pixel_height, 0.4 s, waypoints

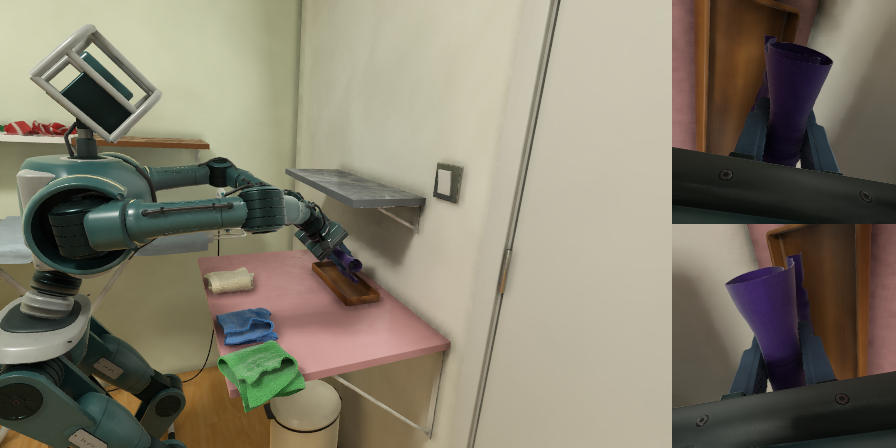R 57 391 1053, 63 73 27, -66 69 -30, 27. L 11 391 1166, 63 73 28, 66 -69 30, 26. Base. Camera 490, 2 26 97, 100 -7 0

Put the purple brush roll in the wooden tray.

R356267078498499504495 L340253079498500505495 B500500500
